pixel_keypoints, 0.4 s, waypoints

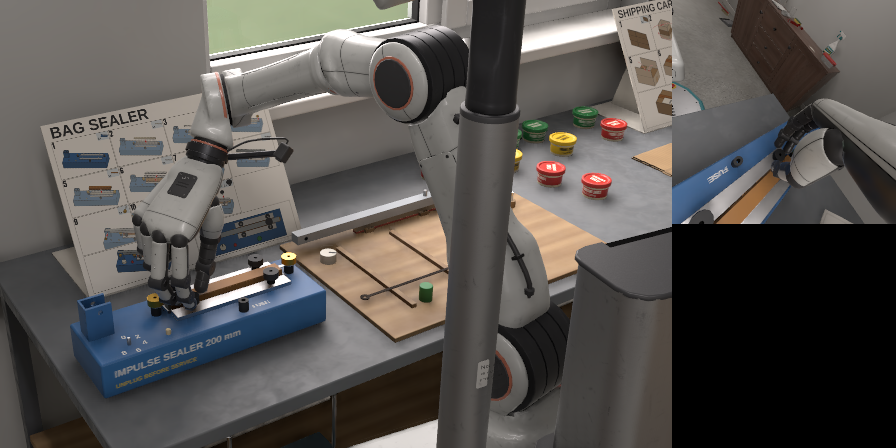R -219 98 1489, -2 88 48, -49 41 -77, 24, tips 21 44 177, 34 89 178, 9 89 178, -14 57 94, -31 56 85. Base. Camera 887, 1 -88 -47

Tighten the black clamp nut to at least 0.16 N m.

R350491502357587499352604502t500507500i499494499m500495499r500500499l501500499 B500500500
